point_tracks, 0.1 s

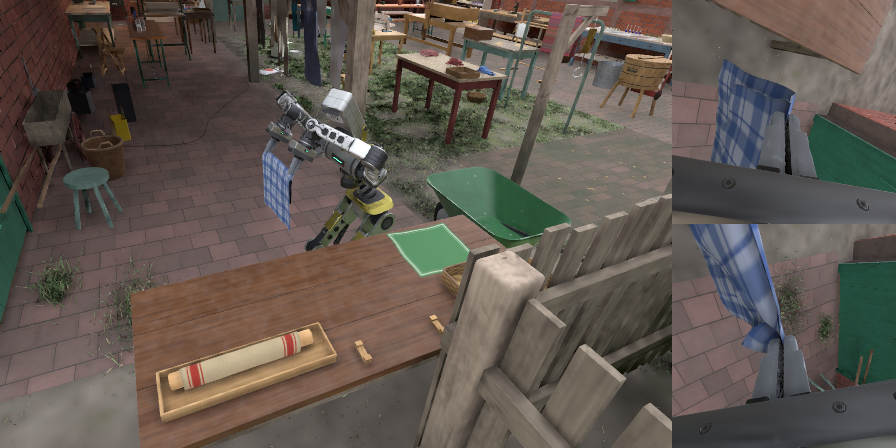R -310 -335 1855, -57 77 28, -69 -26 -68, 3. L -184 -214 1681, -47 87 13, -68 -26 -68, 2. Base. Camera 1079, 5 -83 -55
0: (281.0, 127.6, 1.822)
1: (269.0, 150.6, 1.863)
2: (265.1, 148.7, 1.848)
10: (303.8, 145.3, 1.665)
11: (288.5, 170.5, 1.673)
12: (292.6, 172.3, 1.688)
base: (0.000, 0.000, 0.000)

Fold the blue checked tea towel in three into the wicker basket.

0: (280.9, 127.7, 1.822)
1: (268.7, 150.6, 1.862)
2: (265.1, 148.9, 1.848)
10: (303.7, 145.4, 1.665)
11: (288.6, 170.6, 1.674)
12: (292.3, 172.3, 1.688)
base: (-0.041, 0.000, 0.000)
